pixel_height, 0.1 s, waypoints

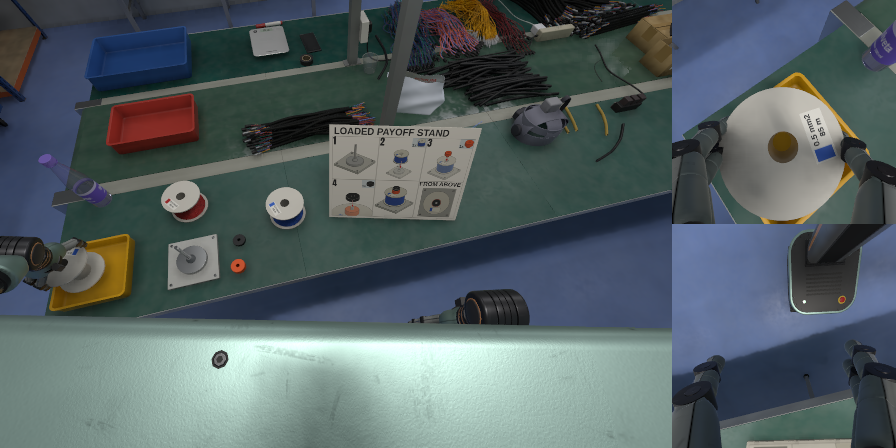R 254 699 79, 0 100 0, -100 0 2, 126, tips 0 -75 146, 12 74 147, -12 74 147. L -731 729 247, -42 88 21, 44 0 90, 103, tips 0 62 146, 12 -60 147, -12 -56 146. Base. Camera 842, 0 89 45, 100 0 0

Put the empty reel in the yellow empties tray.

R444328143500501501500 L066264101500501501485t500467500i500528501m500524501 B500500500
